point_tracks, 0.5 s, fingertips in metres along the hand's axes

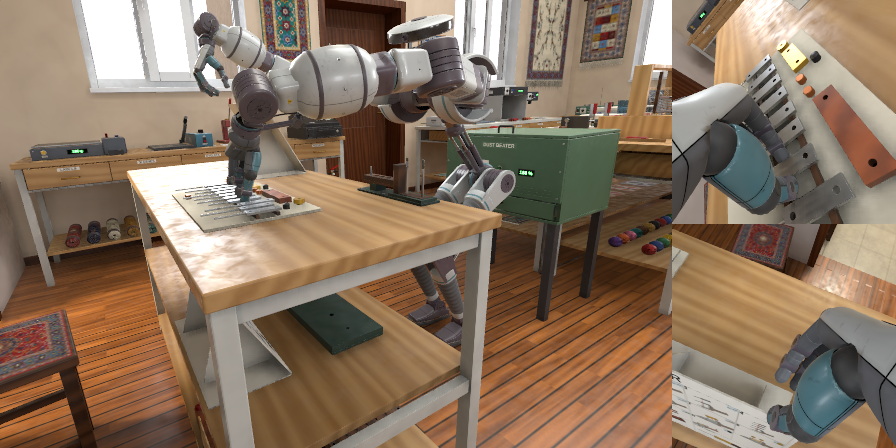R -467 -551 1516, 59 76 27, -71 64 -28, 30, tips 21 33 153, 30 83 154, 6 83 154. L -227 -67 908, -10 97 20, 52 22 -83, 6, tips 22 -40 152, 24 -79 154, 9 -54 86. Camera 1034, -4 -96 -29
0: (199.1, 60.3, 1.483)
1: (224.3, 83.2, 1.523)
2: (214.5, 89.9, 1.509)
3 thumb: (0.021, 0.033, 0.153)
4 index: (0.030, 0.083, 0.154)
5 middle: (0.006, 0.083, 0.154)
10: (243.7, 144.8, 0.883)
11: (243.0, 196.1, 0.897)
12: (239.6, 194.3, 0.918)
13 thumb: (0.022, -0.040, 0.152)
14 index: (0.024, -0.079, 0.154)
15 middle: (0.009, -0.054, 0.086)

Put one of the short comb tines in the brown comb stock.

0: (199.1, 60.4, 1.483)
1: (224.2, 83.3, 1.522)
2: (214.5, 89.9, 1.508)
10: (245.4, 132.8, 0.875)
11: (244.5, 184.6, 0.891)
12: (241.7, 183.5, 0.907)
13 thumb: (0.022, -0.050, 0.149)
14 index: (0.025, -0.068, 0.151)
15 middle: (0.009, -0.055, 0.080)
